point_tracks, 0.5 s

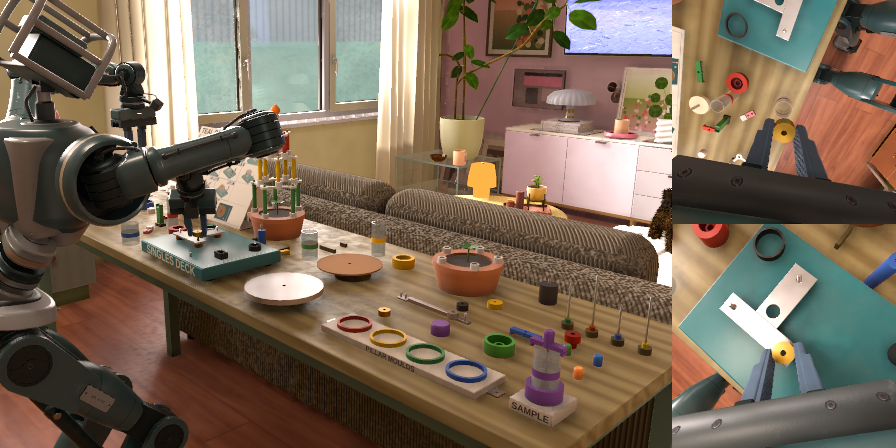R -355 17 1752, -3 75 66, 100 -2 6, 25. L -537 -191 1841, 0 96 26, -65 20 -73, 25. Base. Camera 562, 0 -96 -26
0: (191.1, 193.0, 1.673)
1: (187.6, 229.8, 1.751)
2: (205.2, 229.5, 1.753)
10: (132.0, 107.0, 1.809)
11: (128.4, 153.0, 1.824)
12: (142.7, 150.9, 1.857)
base: (0.000, 0.000, 0.000)

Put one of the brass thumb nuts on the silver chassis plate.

0: (191.2, 198.1, 1.676)
1: (188.3, 234.4, 1.754)
2: (204.8, 234.1, 1.757)
10: (132.0, 106.9, 1.809)
11: (128.8, 152.8, 1.826)
12: (142.2, 150.9, 1.856)
